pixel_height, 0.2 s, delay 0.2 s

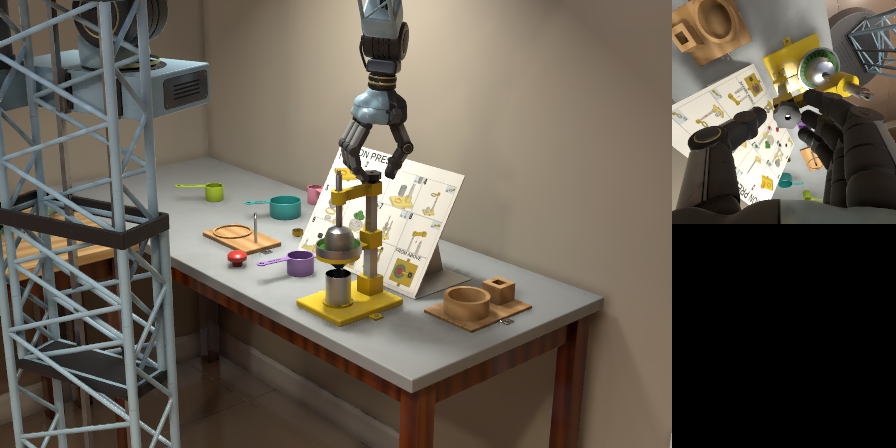R 87 547 1985, -6 100 -1, -96 -6 -27, 46, tips 0 -36 176, 30 33 178, 0 33 178, -30 33 178. Base. Camera 851, 0 32 95, 100 -1 0

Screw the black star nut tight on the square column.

R373168304500413500499t500500500i500500500m500501500r500500500 B500500500
